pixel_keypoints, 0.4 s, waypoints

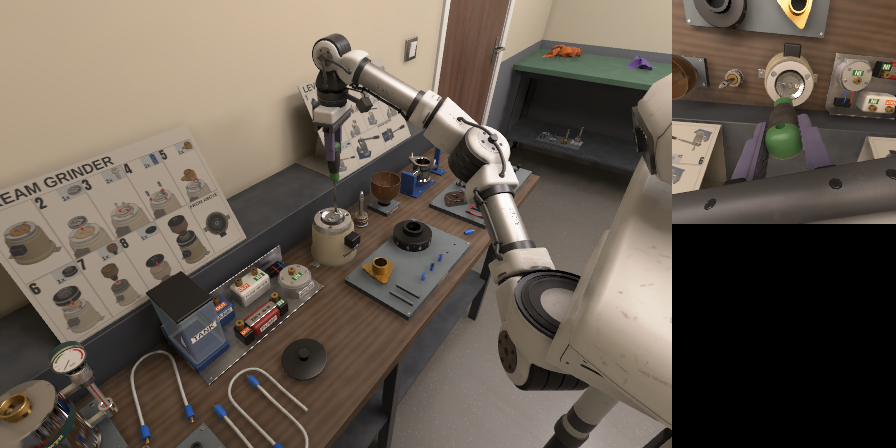R -6 -175 895, 1 80 61, -38 56 -73, 31. Base. Camera 697, -2 -79 -61

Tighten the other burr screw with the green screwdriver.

R496318501493387494502396506 B500500500
